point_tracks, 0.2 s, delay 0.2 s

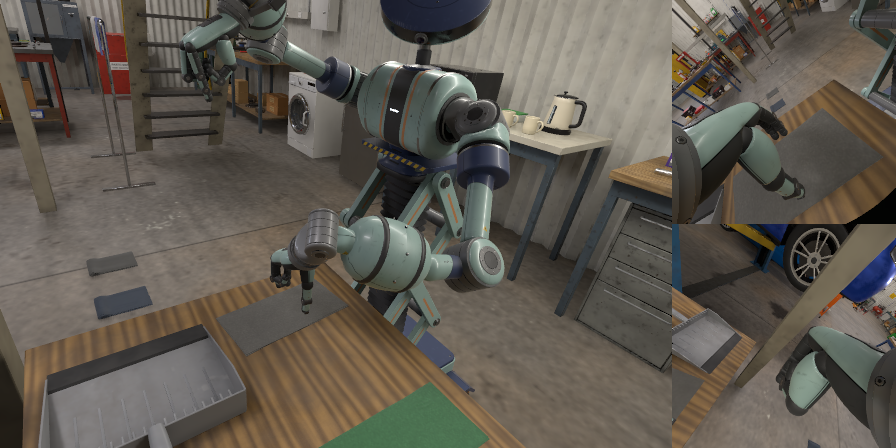R -232 -236 694, -9 88 46, -82 20 -53, 0, tips 21 44 80, 17 48 124, 6 44 74, -10 40 66. L -86 141 774, -9 88 46, 56 43 -71, 77, tips 15 0 125, 24 -90 126, 6 -93 125, -10 -40 66. Camera 1379, 9 -88 -46
0: (203.0, 19.1, 0.638)
1: (213.1, 93.5, 0.699)
2: (202.1, 93.7, 0.688)
3: (0.021, 0.044, 0.080)
4: (0.017, 0.048, 0.124)
5: (0.006, 0.044, 0.074)
6: (-0.010, 0.040, 0.066)
10: (295.1, 241.4, 0.719)
11: (304.7, 306.1, 0.740)
12: (281.5, 279.6, 0.809)
13: (0.015, 0.000, 0.125)
14: (0.024, -0.090, 0.126)
15: (0.006, -0.093, 0.125)
16: (-0.010, -0.040, 0.066)

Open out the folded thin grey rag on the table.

0: (203.0, 19.0, 0.638)
1: (213.2, 93.4, 0.699)
2: (202.2, 93.6, 0.688)
4: (0.018, 0.047, 0.124)
5: (0.007, 0.044, 0.075)
10: (295.2, 242.4, 0.721)
11: (301.7, 303.4, 0.750)
12: (284.2, 283.4, 0.802)
13: (0.015, -0.010, 0.124)
14: (0.024, -0.079, 0.126)
15: (0.006, -0.082, 0.125)
